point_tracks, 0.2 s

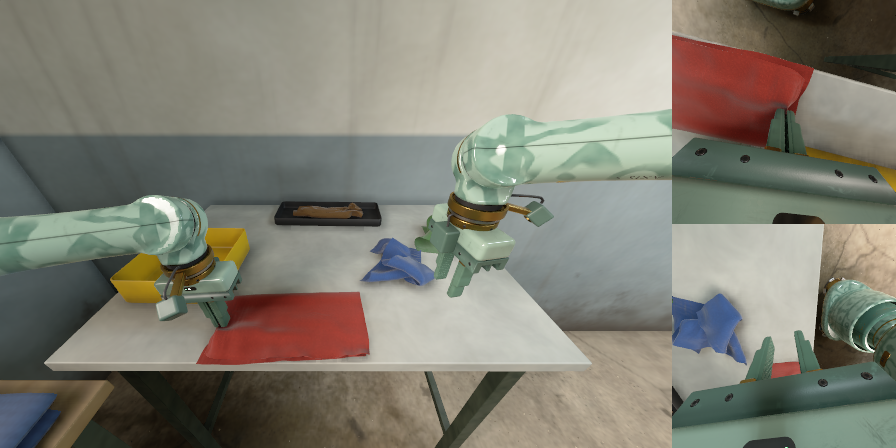R 189 96 378, 0 85 53, 18 52 -83, 30. L -216 178 421, 8 85 52, -100 7 3, 2. Base. Head 0 32. Camera 1242, 0 -85 -52
0: (469.7, 218.9, 0.315)
1: (438.8, 269.6, 0.399)
2: (456.4, 291.2, 0.358)
10: (194.0, 270.3, 0.358)
11: (214.0, 318.1, 0.421)
12: (225.5, 317.4, 0.420)
base: (0.000, 0.000, 0.000)
head: (0.000, 0.551)

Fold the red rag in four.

10: (190.7, 273.7, 0.360)
11: (212.5, 320.2, 0.424)
12: (223.8, 319.4, 0.423)
head: (-0.002, 0.551)
